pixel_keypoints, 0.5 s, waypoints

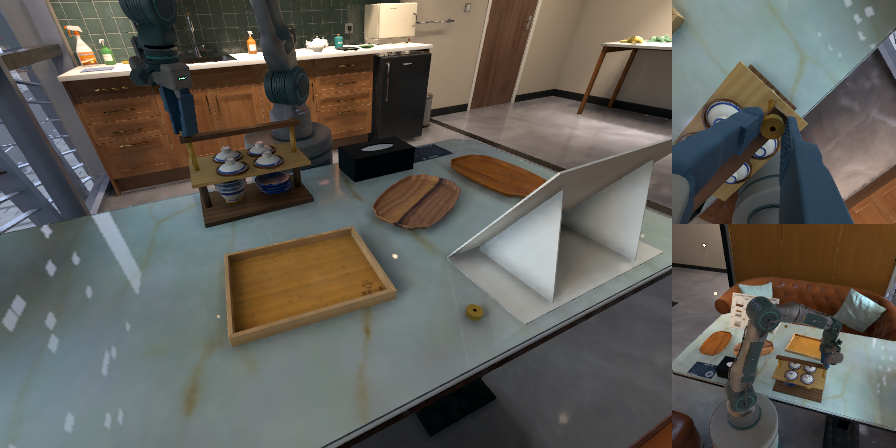R -375 -232 748, -5 78 62, -78 -42 46, 27. Base. Camera 1187, -3 -83 -56

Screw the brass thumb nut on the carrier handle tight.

R332277500350359509355353500 B500500500
